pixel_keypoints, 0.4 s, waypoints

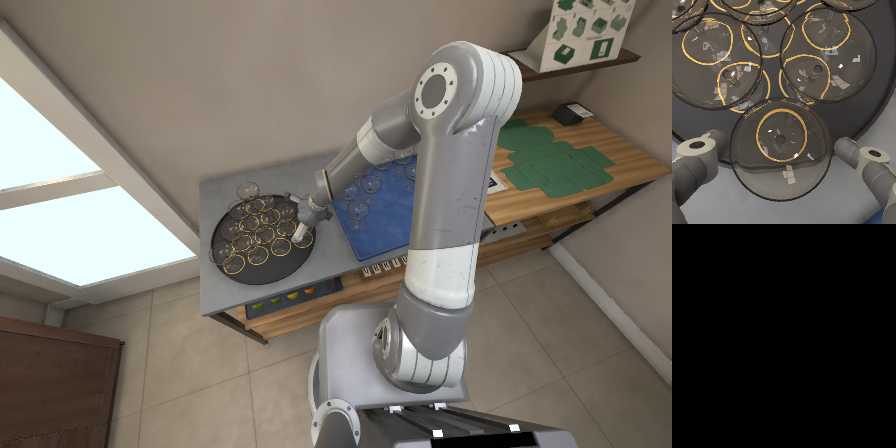R -125 3 888, -39 39 83, 30 -80 52, 95, tips 0 -62 176, 30 110 169, 0 56 178, -30 107 170. Camera 859, 0 -55 -84

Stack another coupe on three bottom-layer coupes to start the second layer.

R477467459460512460474471469t500500500i500514489m500504500r500517488
